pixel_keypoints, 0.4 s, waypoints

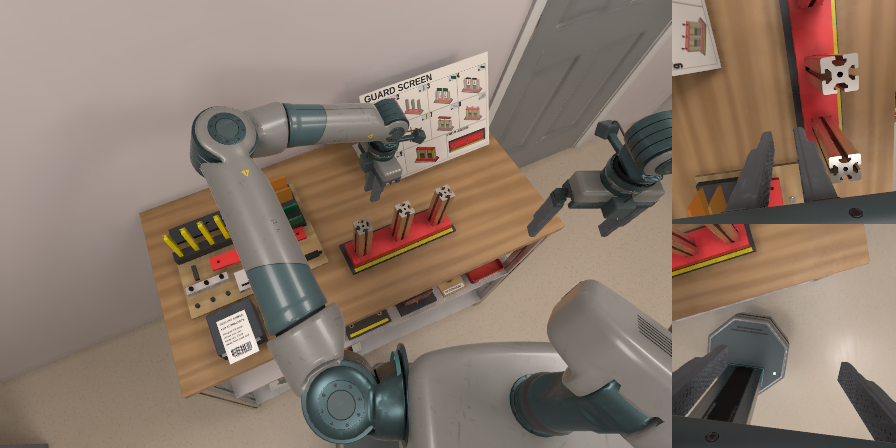R 456 10 778, 2 47 88, 100 0 -3, 128. L 94 -83 1035, -4 49 87, 40 81 -43, 24. Base. Camera 1084, -3 -46 -89

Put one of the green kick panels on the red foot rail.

R765458500 L475424528481473527474454526 B500500500
